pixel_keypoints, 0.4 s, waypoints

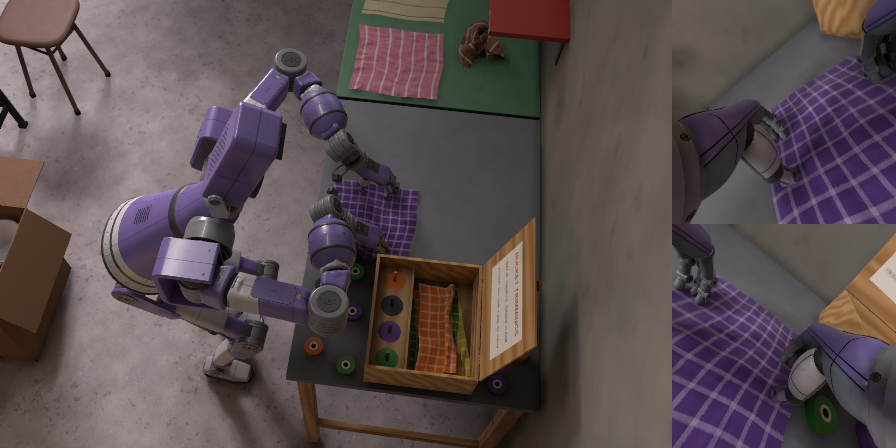R 85 62 2017, 1 49 87, 99 11 -8, 41, tips 15 21 124, 21 76 125, 4 79 125, -13 75 122. L 115 -89 2102, 1 49 87, -99 -11 8, 56, tips 15 -12 125, 21 -77 125, 4 -88 125, -13 -77 122. Base. Camera 2583, -1 -49 -87

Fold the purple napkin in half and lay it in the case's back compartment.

R530501502519531502538535502t500504500i500494500m500496499r500495500 L540419502527451501549456502t501488499i500506500m501504500r500500500 B500500500
